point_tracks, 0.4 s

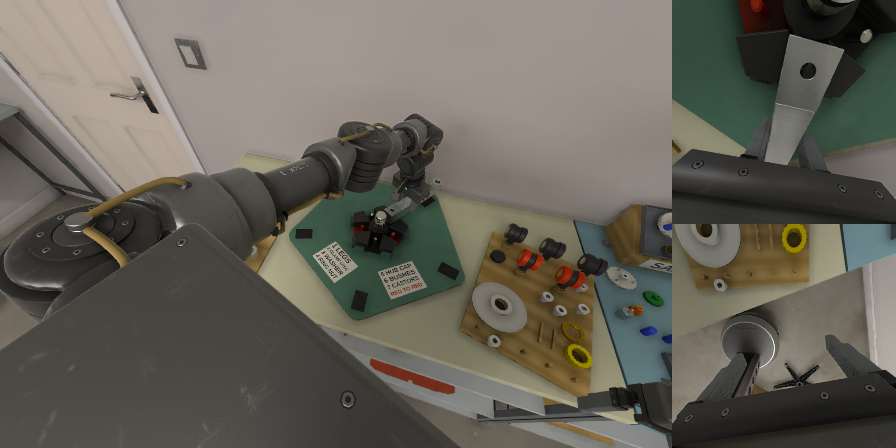R 459 310 405, 0 62 79, 91 32 -25, 110. L 240 -66 865, 15 52 84, -60 -63 50, 34. Base. Head 39 52. Camera 712, 0 -62 -79
0: (720.1, 421.3, 0.310)
1: (581.9, 401.9, 0.421)
2: (681.9, 444.6, 0.389)
10: (410.6, 179.3, 0.764)
11: (401.3, 198.5, 0.878)
12: (413.2, 208.1, 0.851)
base: (0.000, 0.000, 0.000)
head: (0.677, 0.907)

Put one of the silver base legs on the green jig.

0: (721.0, 422.1, 0.310)
1: (582.4, 402.4, 0.420)
2: (682.5, 445.1, 0.388)
10: (409.2, 185.4, 0.785)
11: (401.4, 203.9, 0.897)
12: (410.8, 211.7, 0.875)
